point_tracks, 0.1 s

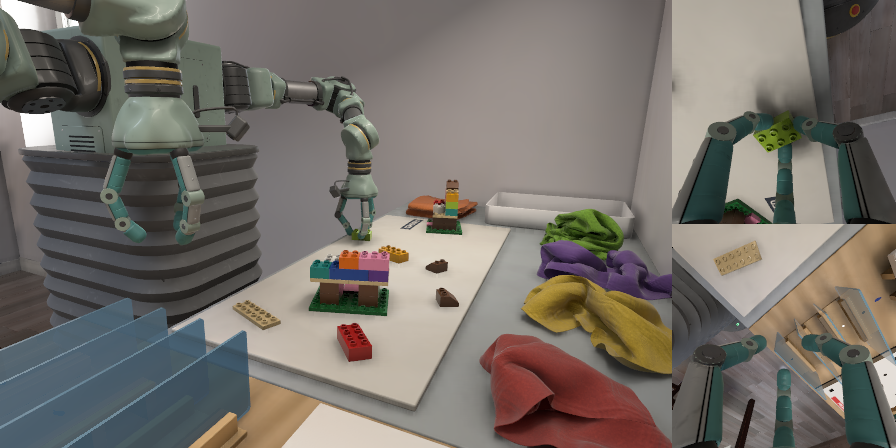R -200 4 512, 0 97 24, -14 24 -96, 47, tips 0 -31 147, 27 16 147, -27 16 147. L 58 18 1108, 0 97 25, -97 -6 22, 29, tips 0 20 145, 21 -11 146, -22 -11 146. Base. Camera 317, 0 -97 -24
0: (156.9, 122.9, 0.483)
1: (180.0, 220.0, 0.544)
2: (151.1, 233.8, 0.480)
3: (0.000, -0.031, 0.147)
4: (0.027, 0.016, 0.147)
5: (-0.027, 0.016, 0.147)
10: (358.1, 183.9, 1.078)
11: (348.1, 229.6, 1.113)
12: (366.9, 230.7, 1.102)
13: (0.000, 0.020, 0.145)
14: (0.021, -0.011, 0.146)
15: (-0.022, -0.011, 0.146)
base: (0.000, 0.000, 0.000)

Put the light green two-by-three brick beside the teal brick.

0: (156.5, 122.8, 0.483)
1: (179.8, 219.9, 0.544)
2: (151.0, 233.7, 0.480)
3: (0.000, -0.031, 0.146)
10: (356.9, 179.5, 1.057)
11: (349.6, 226.4, 1.091)
12: (363.0, 227.1, 1.083)
13: (0.000, 0.008, 0.139)
14: (0.002, -0.002, 0.136)
15: (-0.002, -0.002, 0.136)
